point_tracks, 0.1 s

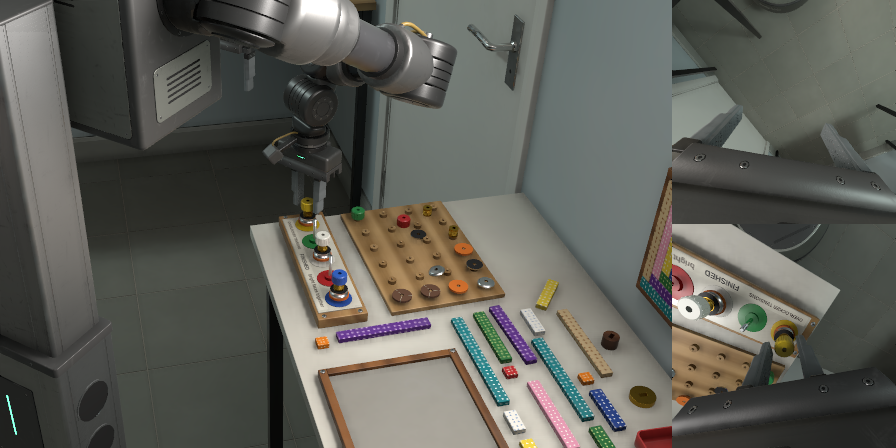R -51 -41 1706, -4 82 57, -82 -35 46, 34. L -231 -302 1904, -3 82 57, -88 -30 37, 110. Camera 1010, 3 -82 -57
0: (308.6, 144.0, 1.637)
1: (319.2, 205.6, 1.693)
2: (295.8, 195.7, 1.718)
10: (220.9, 21.3, 1.836)
11: (197.0, 69.0, 1.929)
12: (249.6, 83.9, 1.880)

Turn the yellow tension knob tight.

0: (308.4, 144.0, 1.637)
1: (321.0, 206.6, 1.691)
2: (293.6, 194.8, 1.720)
10: (221.0, 21.3, 1.836)
11: (197.1, 69.0, 1.928)
12: (249.7, 83.9, 1.880)
